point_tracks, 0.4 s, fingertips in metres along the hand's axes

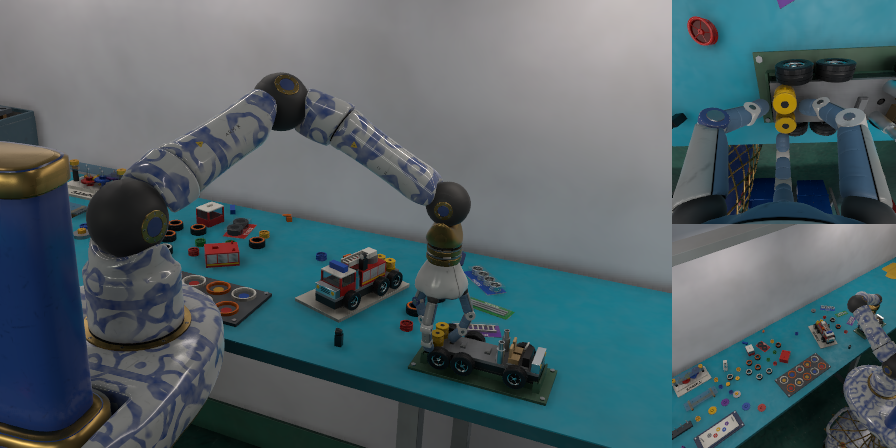R 181 198 1352, -2 92 39, 54 34 -77, 44, tips 0 -28 146, 24 14 146, -31 16 147. Base. Camera 757, 2 -92 -39
0: (441.2, 273.6, 1.305)
1: (424.7, 325.5, 1.377)
2: (447.9, 341.8, 1.327)
3 thumb: (0.000, -0.028, 0.146)
4 index: (0.024, 0.014, 0.146)
5 middle: (-0.031, 0.016, 0.147)
base: (0.000, 0.000, 0.000)

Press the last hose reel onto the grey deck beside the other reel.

0: (442.0, 267.3, 1.300)
1: (425.2, 319.5, 1.373)
2: (449.3, 336.1, 1.322)
3 thumb: (0.000, -0.031, 0.146)
4 index: (0.027, 0.015, 0.146)
5 middle: (-0.029, 0.024, 0.148)
